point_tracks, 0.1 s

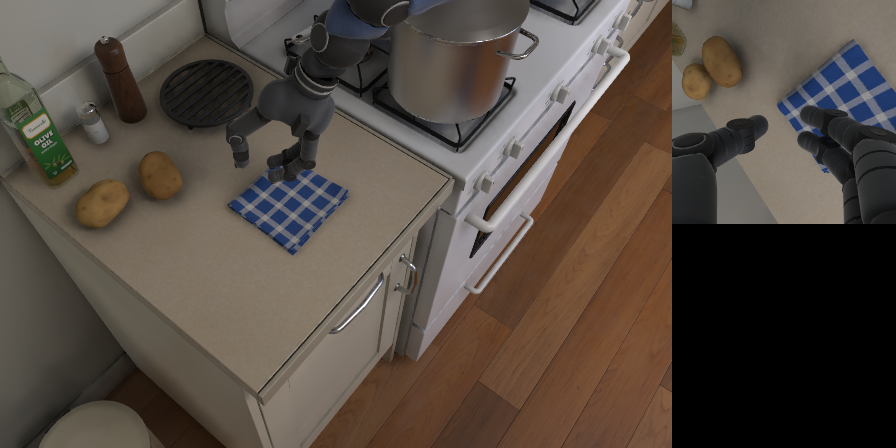R -119 -98 976, -47 53 70, 87 18 45, 32, tips 0 -28 176, 15 26 178, -15 26 178. Camera 1768, 0 -56 -83
0: (291.9, 111.0, 0.892)
1: (244.3, 157.3, 0.965)
2: (274.9, 164.7, 0.988)
3: (0.000, -0.028, 0.176)
4: (0.015, 0.026, 0.178)
5: (-0.015, 0.026, 0.178)

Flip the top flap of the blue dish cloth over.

0: (304.2, 123.2, 0.911)
1: (256.4, 167.8, 0.984)
2: (286.4, 174.8, 1.008)
3: (0.000, -0.029, 0.176)
4: (0.015, 0.027, 0.178)
5: (-0.015, 0.027, 0.178)
